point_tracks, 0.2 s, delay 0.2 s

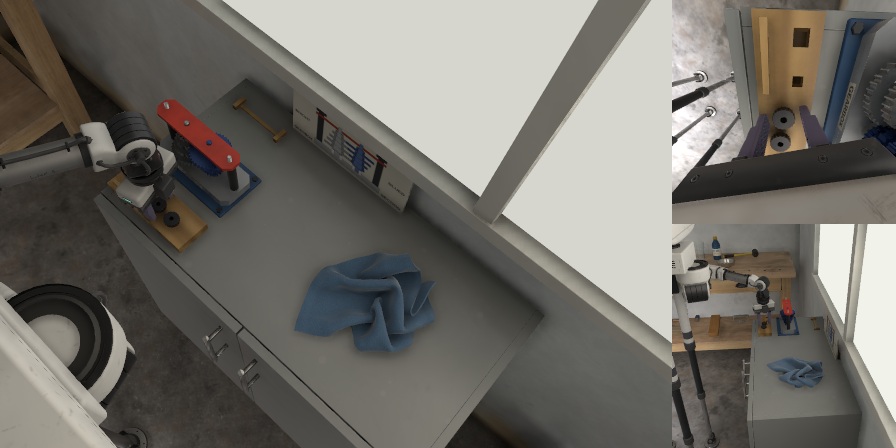R -338 -40 1154, -8 43 90, 45 -79 41, 43. Base. Camera 1081, 7 -44 -90
0: (143.9, 170.1, 1.045)
1: (147.4, 215.2, 1.141)
2: (166.4, 189.4, 1.167)
base: (0.000, 0.000, 0.000)

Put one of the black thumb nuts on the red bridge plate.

0: (143.8, 170.1, 1.045)
1: (153.9, 206.2, 1.149)
2: (160.0, 198.0, 1.158)
